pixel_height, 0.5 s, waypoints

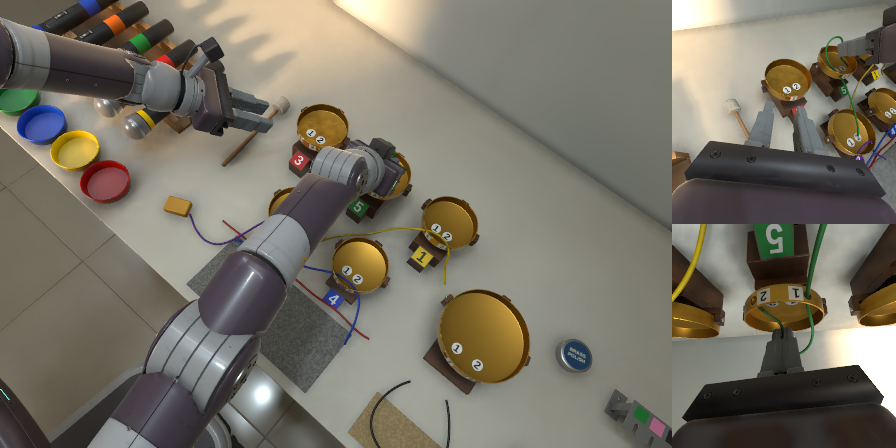R 157 639 400, 48 70 53, -79 8 60, 3. L -73 620 473, 80 57 20, 25 -1 -97, 30. Camera 749, 9 91 40, 100 -10 0

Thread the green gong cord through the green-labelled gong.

R381165117500500500497 L261115130
